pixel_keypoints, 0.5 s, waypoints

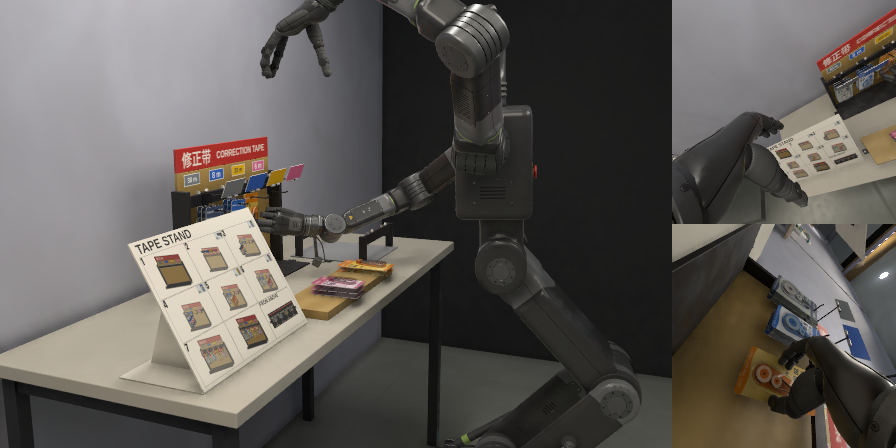R -231 1 2036, -92 -11 39, -39 -5 -92, 48, tips 15 14 124, 24 77 126, 7 77 125, -10 40 63, -22 39 55. L -75 -304 1421, 1 98 20, 97 4 -25, 96, tips 15 12 123, 21 -106 124, 4 -106 125, -13 -107 122, -28 -104 102. Base. Camera 542, -1 -98 -19

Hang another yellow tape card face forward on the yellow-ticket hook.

R480461481450483482441488486t500501500i500501500m500502500r500500503l500500503 L461178500 B500500500
